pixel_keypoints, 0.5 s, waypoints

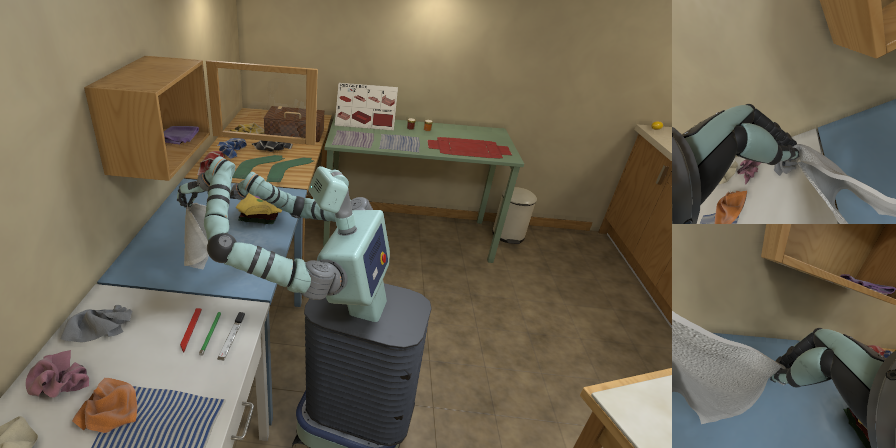R -473 -51 1875, -46 86 21, -74 -51 44, 0, tips 12 34 105, 19 41 105, 5 42 106. L -522 -71 1664, -29 69 66, 94 7 35, 0, tips 13 -32 106, 18 -43 106, 7 -43 106. Base. Camera 1227, 5 -84 -54

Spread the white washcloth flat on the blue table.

R389426499381469504378465503t505530485i497481489m500489494 L355441505356479504350478506t503469485i498520490m497511494 B500500500
